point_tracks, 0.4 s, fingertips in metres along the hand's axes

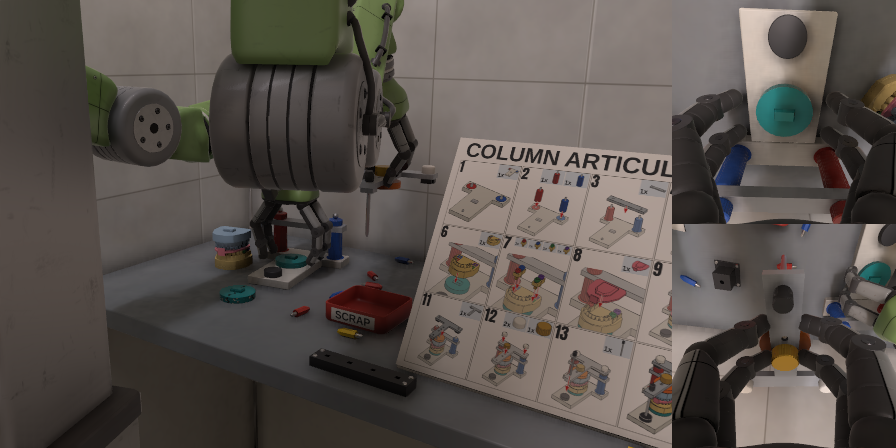R 68 -80 988, 9 88 47, -92 -11 38, 22, tips 19 -18 147, 18 20 146, -18 19 146, -18 -18 146. L -77 48 1098, -1 97 25, -92 -10 37, 73, tips 19 45 146, 18 -45 146, -18 -45 147, -18 45 146. Base. Camera 364, 1 -97 -25
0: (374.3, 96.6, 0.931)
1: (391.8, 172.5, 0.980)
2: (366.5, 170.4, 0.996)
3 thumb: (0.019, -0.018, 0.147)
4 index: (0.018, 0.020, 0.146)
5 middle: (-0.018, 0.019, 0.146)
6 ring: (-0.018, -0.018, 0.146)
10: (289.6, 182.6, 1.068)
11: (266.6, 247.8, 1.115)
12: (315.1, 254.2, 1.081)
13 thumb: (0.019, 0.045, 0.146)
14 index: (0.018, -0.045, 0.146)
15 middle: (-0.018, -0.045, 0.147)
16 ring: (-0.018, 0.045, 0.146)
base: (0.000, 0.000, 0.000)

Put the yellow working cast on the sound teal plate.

0: (374.1, 95.9, 0.930)
1: (387.1, 171.4, 0.983)
2: (371.0, 170.1, 0.993)
3 thumb: (0.019, 0.003, 0.138)
4 index: (0.017, -0.012, 0.131)
5 middle: (-0.019, -0.013, 0.130)
6 ring: (-0.019, 0.013, 0.129)
10: (267.8, 151.4, 1.069)
11: (245.5, 217.8, 1.117)
12: (293.5, 223.3, 1.082)
13 thumb: (0.019, 0.044, 0.146)
15 middle: (-0.018, -0.046, 0.147)
